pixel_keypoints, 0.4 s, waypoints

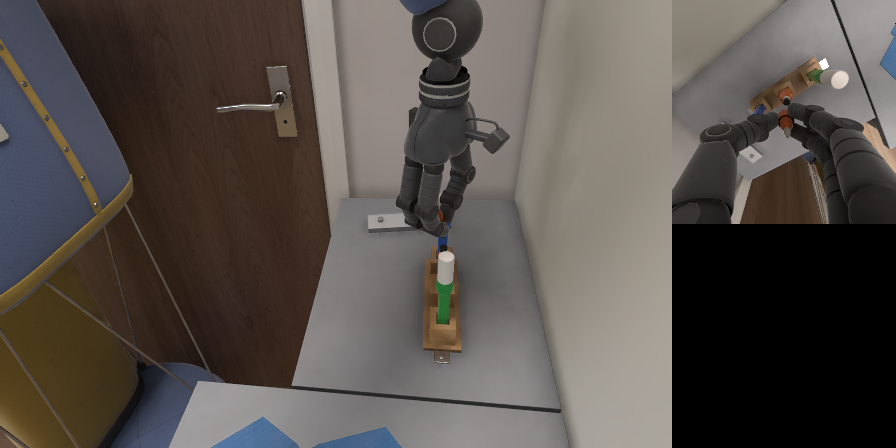R 148 -11 696, 9 80 60, -71 47 -52, 9, tips 0 -17 176, 15 13 177, -15 16 178. Camera 590, -9 -79 -60

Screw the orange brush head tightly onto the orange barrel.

R608383503608490498600499504t500512495i500492497m500488496
